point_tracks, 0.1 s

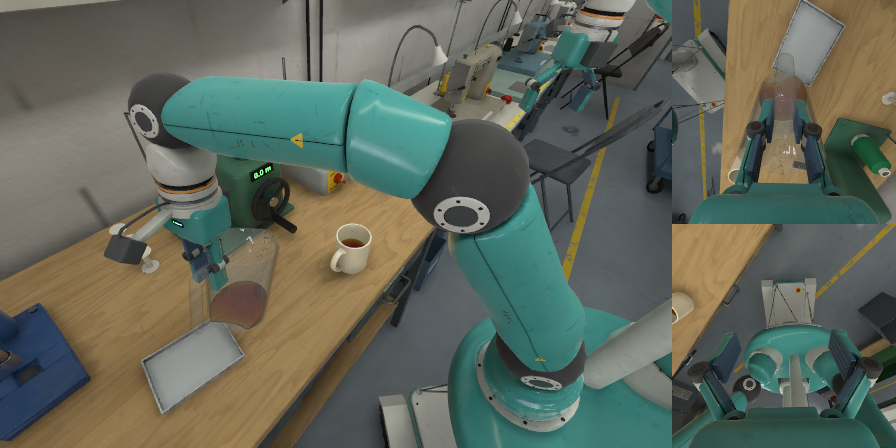R 419 -224 597, -4 72 70, 99 -5 11, 96. L -185 74 444, -8 80 60, -90 -32 30, 20. Camera 589, 4 -71 -70
0: (586.1, 39.5, 0.513)
1: (520.9, 109.1, 0.591)
2: (574.9, 108.8, 0.603)
10: (192.5, 204.8, 0.373)
11: (198.0, 268.3, 0.450)
12: (219.4, 278.5, 0.438)

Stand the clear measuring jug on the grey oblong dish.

0: (586.2, 39.5, 0.513)
1: (521.0, 109.1, 0.591)
2: (575.1, 108.8, 0.603)
10: (160.0, 229.2, 0.348)
11: (183.7, 289.3, 0.430)
12: (195.6, 293.5, 0.426)
